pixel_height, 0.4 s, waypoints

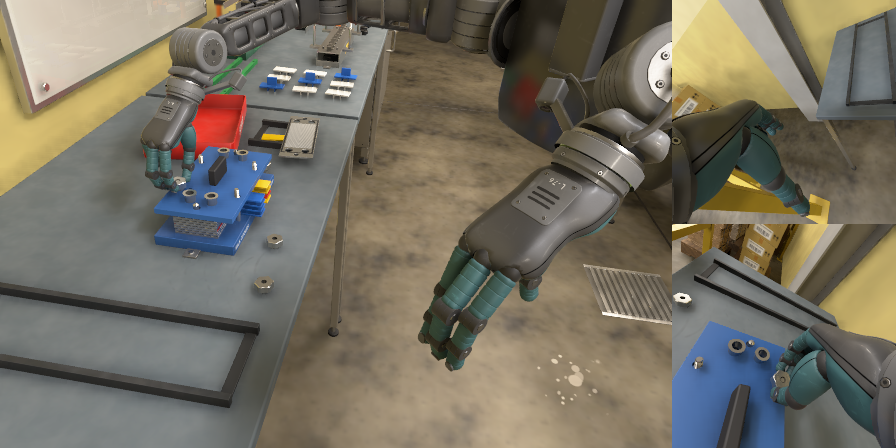R -251 446 775, 1 100 0, -45 0 -89, 22, tips 16 28 124, 23 65 125, 5 65 125, -10 43 56. L 146 305 325, 0 100 0, 85 0 53, 96, tips 15 12 123, 21 -106 124, 4 -106 125, -12 -107 122. Base. Camera 533, 3 56 83, 100 -5 0

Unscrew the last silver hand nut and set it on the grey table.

R176179088500419500485t499519494i499492498m500493498r500500499 L483311229 B500500500
